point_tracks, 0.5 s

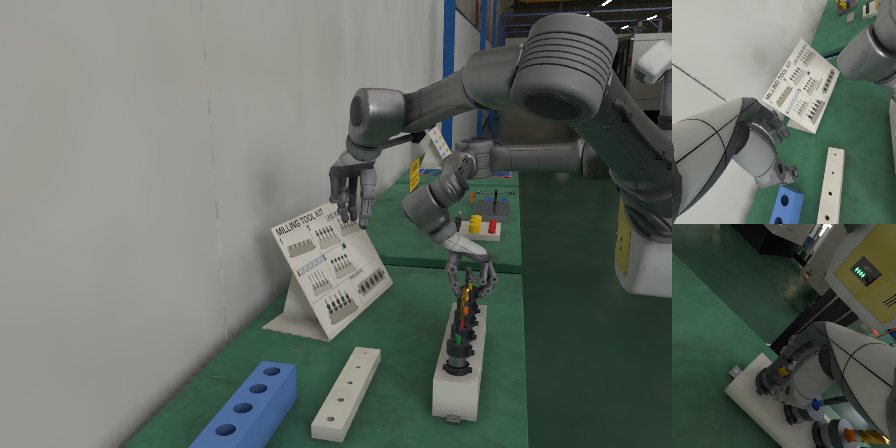R 307 153 1362, 2 97 25, 100 -1 -6, 34, tips 15 27 134, 26 78 136, 7 75 135, -11 44 69. L 39 -12 1127, 2 97 25, 43 22 -88, 45, tips 14 -20 134, 26 -81 136, 7 -81 135, -11 -43 71. Base. Camera 627, -2 -97 -25
0: (469.6, 239.4, 1.332)
1: (456.1, 289.4, 1.364)
2: (479.7, 289.4, 1.360)
3: (0.015, 0.027, 0.134)
4: (0.026, 0.078, 0.136)
5: (0.007, 0.075, 0.135)
6: (-0.011, 0.044, 0.069)
10: (354.6, 153.9, 1.097)
11: (363.7, 220.2, 1.099)
12: (348.0, 213.2, 1.156)
13: (0.014, -0.020, 0.134)
14: (0.026, -0.081, 0.136)
15: (0.007, -0.081, 0.135)
16: (-0.011, -0.043, 0.071)
base: (0.000, 0.000, 0.000)

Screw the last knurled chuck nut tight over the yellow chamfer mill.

0: (469.7, 239.3, 1.333)
1: (462.5, 286.4, 1.381)
2: (473.8, 291.7, 1.347)
3: (0.015, 0.026, 0.134)
4: (0.027, 0.077, 0.135)
5: (0.007, 0.076, 0.134)
6: (-0.011, 0.044, 0.067)
10: (354.8, 153.6, 1.099)
11: (363.9, 219.7, 1.101)
12: (348.1, 212.7, 1.158)
13: (0.013, -0.020, 0.134)
14: (0.025, -0.082, 0.136)
15: (0.007, -0.081, 0.136)
